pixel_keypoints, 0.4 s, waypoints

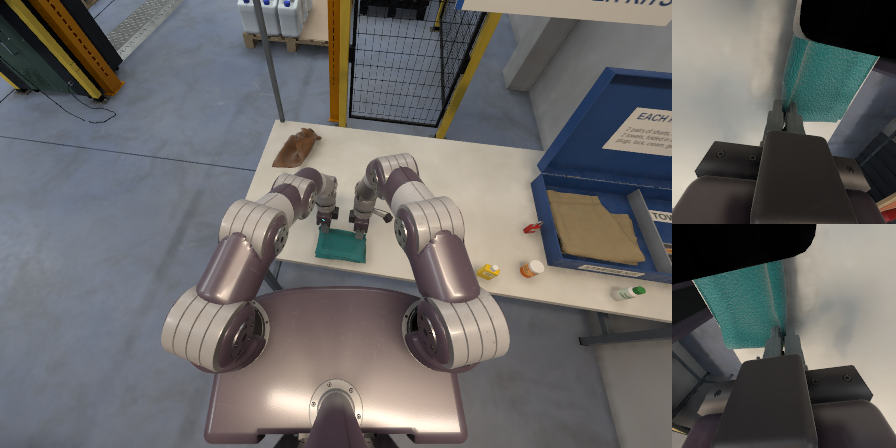R 89 40 1017, -3 64 76, 16 -75 64, 8. L -39 17 1029, -3 63 77, -16 76 -63, 8. Base. Head 0 62. Camera 1751, 0 -47 -88

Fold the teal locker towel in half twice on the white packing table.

R526482504523516508523511501 L489471505488505509490500502 B500500500
